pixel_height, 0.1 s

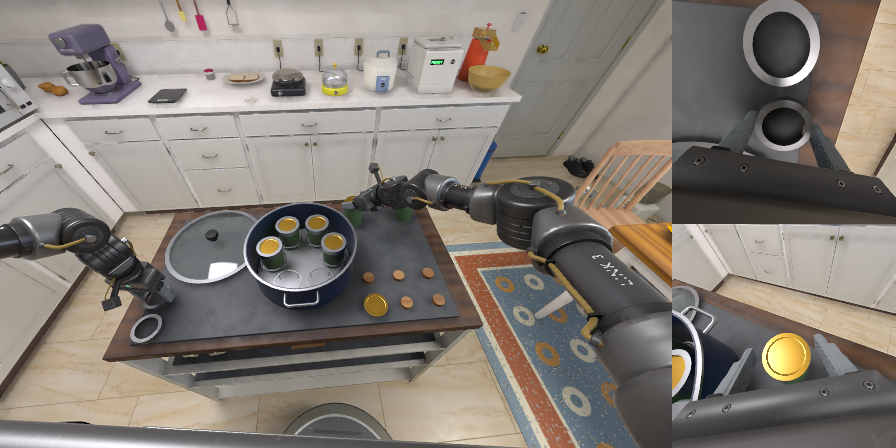R 65 565 638, -52 63 58, 74 0 67, 81. L -515 655 323, 0 100 0, -100 0 7, 72. Camera 687, 0 73 68, 100 0 0

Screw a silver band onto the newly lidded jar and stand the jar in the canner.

R353202107511500510500 L151291056500496500490
